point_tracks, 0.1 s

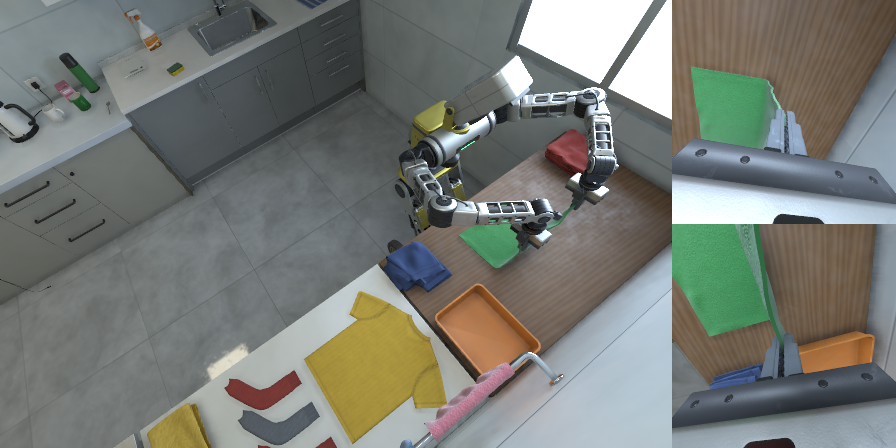R 664 80 1155, 20 57 80, 53 62 -58, 4. L 888 -68 1206, 20 56 80, 53 63 -57, 2. Base. Camera 1345, -14 -50 -86
0: (531.2, 226.5, 1.060)
1: (518.8, 243.2, 1.162)
2: (524.6, 247.6, 1.149)
10: (588.2, 183.2, 1.109)
11: (577.3, 206.4, 1.199)
12: (571.5, 202.8, 1.212)
base: (0.000, 0.000, 0.000)

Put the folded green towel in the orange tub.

0: (528.6, 228.5, 1.075)
1: (516.5, 244.7, 1.178)
2: (522.6, 249.4, 1.163)
10: (585.1, 185.6, 1.124)
11: (574.3, 208.3, 1.214)
12: (569.2, 205.1, 1.226)
